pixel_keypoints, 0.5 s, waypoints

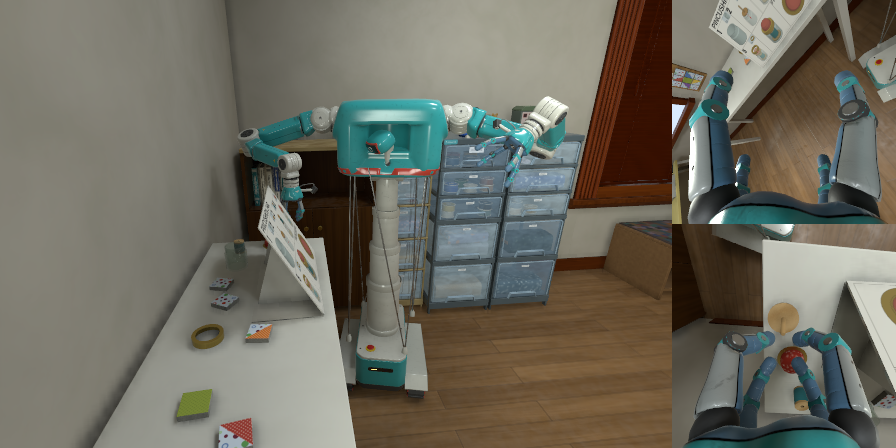R -167 -27 1380, 2 94 35, -58 30 -76, 31, tips 0 -22 123, 22 0 123, 0 22 123, -22 0 123. L 454 -168 1016, -71 70 9, -13 -25 96, 126, tips 0 73 123, 73 0 123, 0 -73 123, -73 0 123. Base. Camera 562, -2 -94 -35

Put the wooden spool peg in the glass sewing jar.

R456455507461497503454500510t500506500i495500500m500496500r504500500 L686368500 B500500500
